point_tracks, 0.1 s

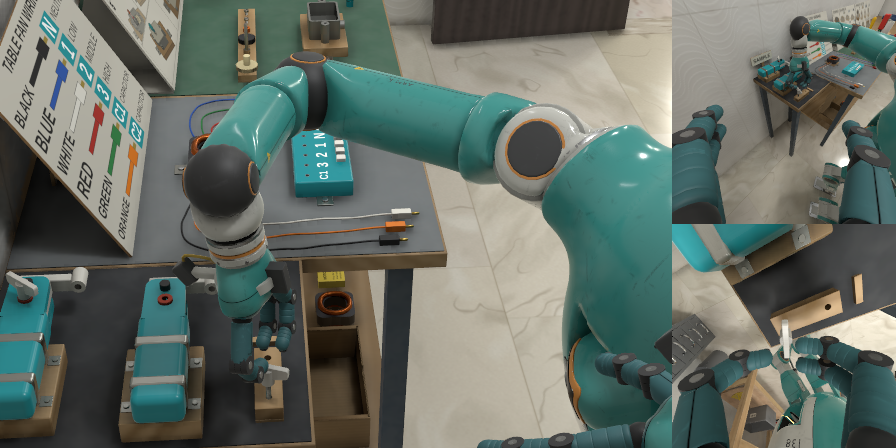R -74 150 1176, 16 82 55, 28 -57 77, 22, tips 0 -20 129, 12 19 131, -12 19 131. L 164 138 783, -67 1 74, 68 -39 62, 126, tips 0 75 145, 12 -74 147, -12 -74 147. Base. Camera 907, 0 -80 -60
0: (244.4, 272.5, 1.111)
1: (261.0, 372.3, 1.160)
2: (273.6, 346.7, 1.193)
3: (0.000, -0.020, 0.129)
4: (0.012, 0.019, 0.131)
5: (-0.012, 0.019, 0.131)
10: (711.6, 434.4, 0.694)
11: (611.2, 364.8, 0.828)
12: (500.4, 465.5, 0.738)
13: (0.000, 0.075, 0.145)
14: (0.012, -0.074, 0.147)
15: (-0.012, -0.074, 0.147)
base: (0.000, 0.000, 0.000)

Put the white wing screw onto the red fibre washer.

0: (244.3, 273.8, 1.113)
1: (261.0, 373.4, 1.162)
2: (273.6, 348.0, 1.194)
10: (711.5, 434.6, 0.694)
11: (611.1, 365.0, 0.828)
12: (500.3, 465.6, 0.738)
